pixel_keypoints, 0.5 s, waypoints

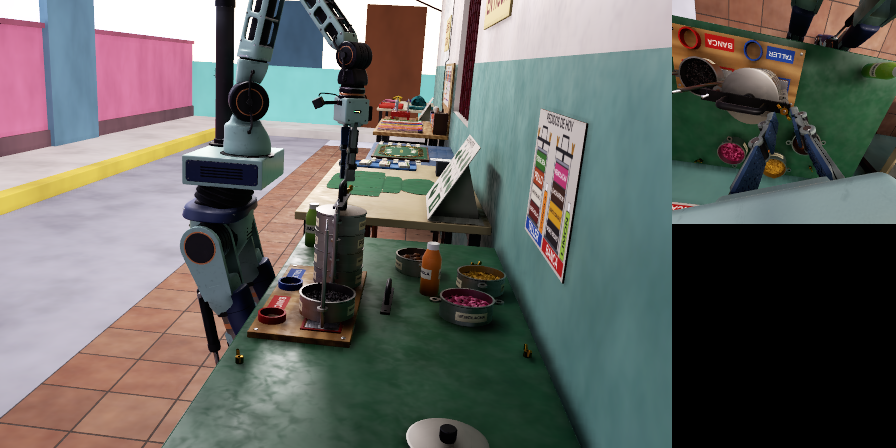R 29 -132 1566, -5 97 25, -31 -25 92, 24. Base. Camera 548, 5 -97 -25

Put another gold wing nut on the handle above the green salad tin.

R523331501525405502515400500 B500500500
